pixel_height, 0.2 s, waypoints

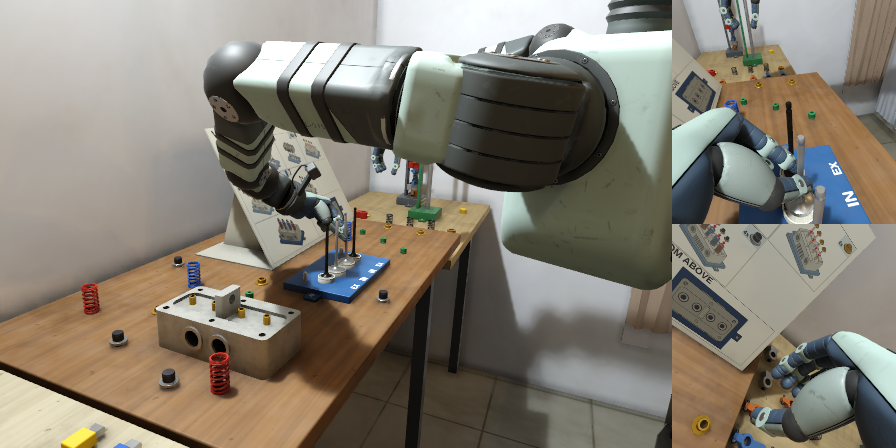R 132 196 1202, -1 100 0, -78 0 62, 30, tips 13 18 105, 18 61 105, 3 61 105, -10 61 102. L 23 270 886, 69 71 -15, -23 2 -97, 1, tips 13 -25 105, 14 -41 105, 6 -36 60, -8 -34 53. Base. Camera 350, 1 27 96, 100 -3 0

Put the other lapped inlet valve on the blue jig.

R386168154500500500499t500500500i500500500m500500500r500501500 L344232079500500500509t500506499i498487500m500500500r500500500 B500500500
